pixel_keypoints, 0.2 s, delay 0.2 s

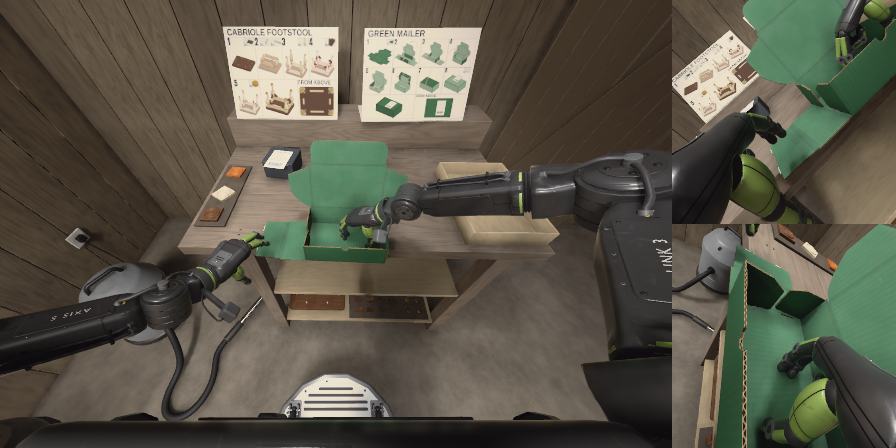R 62 47 667, 0 66 76, -85 -40 34, 56, tips 15 11 124, 24 82 126, 6 82 125, -10 40 66, -21 39 60. L -212 98 590, 15 27 95, -33 92 -21, 92, tips 15 7 124, 24 -100 125, 6 -101 125, -10 -40 66, -21 -39 59. Base. Head 0 49. Camera 1410, 0 -66 -75

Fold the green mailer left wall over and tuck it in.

R523484509532534506508516510t500500500i499500500m500500500r500500500l500500499 L392545499410587498429522500i500500501m500500500r500500500l500500500 B500500500 E500499
